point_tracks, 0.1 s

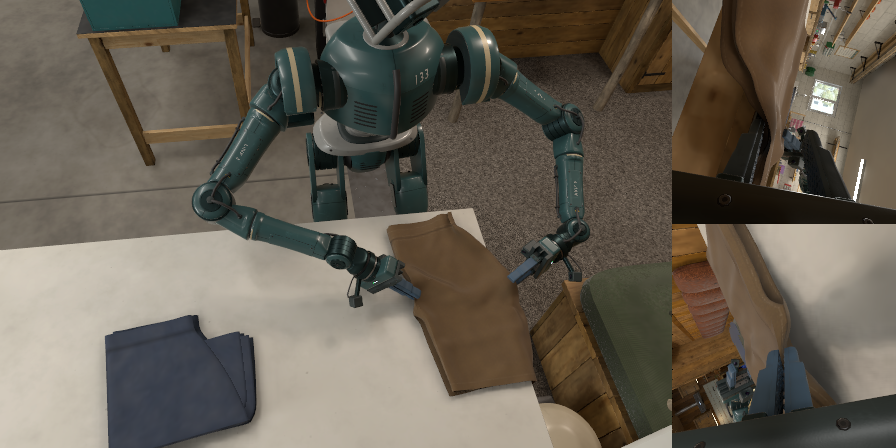R 183 163 1176, 82 48 30, -50 37 78, 4. L 421 135 1195, -81 55 -23, -10 -50 -86, 37. Base. Camera 1086, 0 -58 -82
0: (371.9, 269.3, 1.139)
1: (416.0, 291.1, 1.166)
2: (409.7, 293.8, 1.185)
10: (546.8, 251.6, 1.223)
11: (513.6, 274.8, 1.171)
12: (508.8, 284.5, 1.220)
base: (0.000, 0.000, 0.000)

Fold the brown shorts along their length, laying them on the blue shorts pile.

0: (371.9, 269.2, 1.139)
1: (415.5, 291.2, 1.168)
2: (410.1, 293.5, 1.183)
10: (546.5, 251.8, 1.224)
11: (512.9, 275.7, 1.176)
12: (508.9, 284.0, 1.218)
